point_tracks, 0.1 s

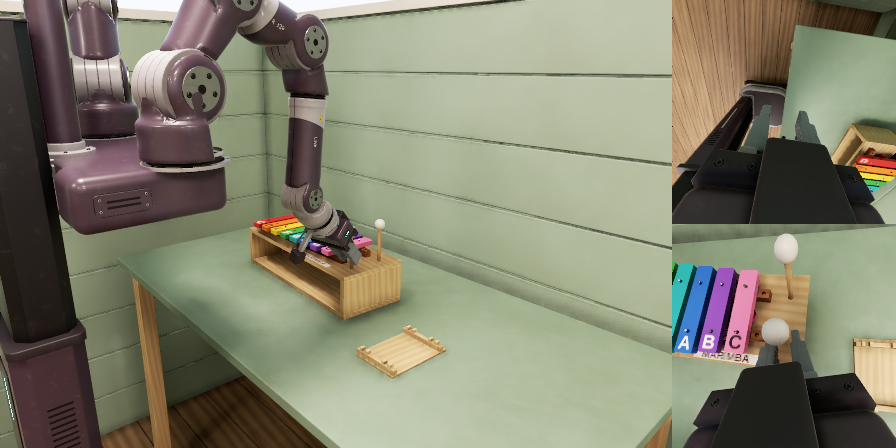R 30 69 1121, 42 55 72, 78 18 -60, 22. L -570 -113 1314, 0 96 30, 81 -17 57, 37. Base. Camera 1298, 0 -95 -30
0: (324.9, 224.9, 1.035)
1: (341.3, 252.3, 1.134)
2: (356.3, 256.5, 1.109)
10: (108.8, 132.7, 1.279)
11: (126.3, 178.0, 1.330)
12: (103.0, 180.8, 1.298)
base: (0.000, 0.000, 0.000)

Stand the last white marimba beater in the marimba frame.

0: (323.9, 222.7, 1.031)
1: (340.4, 250.5, 1.130)
2: (355.5, 254.6, 1.105)
10: (108.9, 132.7, 1.279)
11: (126.4, 178.1, 1.331)
12: (103.1, 180.8, 1.298)
